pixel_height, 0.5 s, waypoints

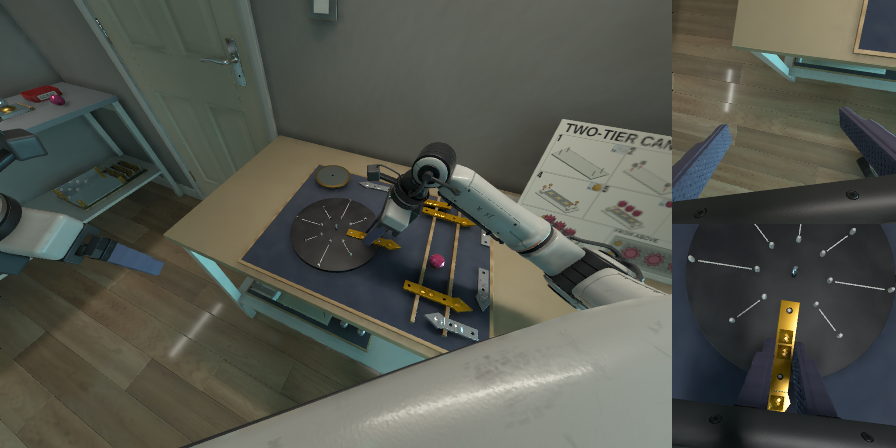R 89 475 354, -31 94 12, 36 0 93, 21. L -380 333 195, -12 95 29, 98 16 -9, 128. Base. Head -16 50. Camera 508, 0 77 64, 100 0 0

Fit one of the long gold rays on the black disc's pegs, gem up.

R368235032500500501514 L111260176 B500500500
